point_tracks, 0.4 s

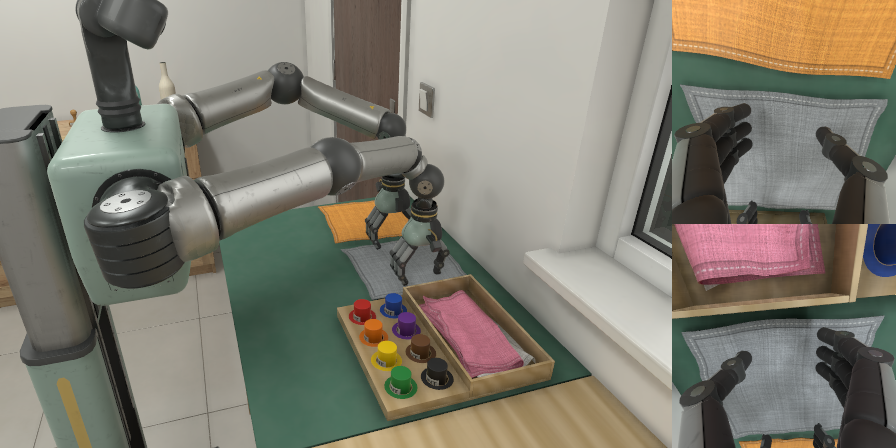R 200 114 1248, 0 89 46, -96 13 -24, 75, tips 0 -47 145, 23 46 146, 0 46 147, -23 46 147. L 150 35 1401, 2 89 46, 97 -14 22, 75, tips 0 47 145, 23 -45 147, 0 -46 147, -23 -45 147. Base. Camera 721, -2 -89 -46
0: (421.9, 226.1, 1.193)
1: (436.4, 267.4, 1.259)
2: (399.8, 273.2, 1.236)
3: (0.000, -0.047, 0.145)
4: (0.023, 0.046, 0.146)
5: (0.000, 0.046, 0.147)
6: (-0.023, 0.046, 0.147)
10: (391.9, 195.6, 1.345)
11: (407.0, 233.6, 1.411)
12: (373.9, 238.7, 1.390)
13: (0.000, 0.047, 0.145)
14: (0.023, -0.045, 0.147)
15: (0.000, -0.046, 0.147)
16: (-0.023, -0.045, 0.147)
base: (0.000, 0.000, 0.000)

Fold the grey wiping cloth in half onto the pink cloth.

0: (422.2, 226.6, 1.190)
1: (436.8, 267.9, 1.256)
2: (400.0, 273.9, 1.234)
4: (0.023, 0.045, 0.146)
5: (0.000, 0.045, 0.147)
6: (-0.023, 0.045, 0.147)
10: (392.2, 196.0, 1.344)
11: (407.4, 234.0, 1.410)
12: (374.1, 239.1, 1.389)
14: (0.023, -0.046, 0.147)
15: (0.000, -0.045, 0.147)
